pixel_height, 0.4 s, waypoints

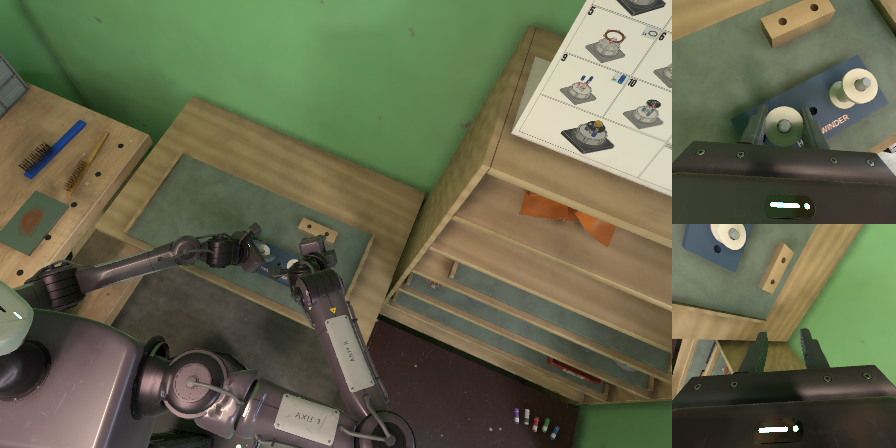R 54 1025 394, 22 75 63, -29 -56 77, 40. L -106 1212 451, 48 81 33, 56 0 -83, 39. Base. Camera 1282, 7 91 41, 100 -8 0

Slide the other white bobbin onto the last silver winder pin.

R323248257 L265251066500500500523 B500500500
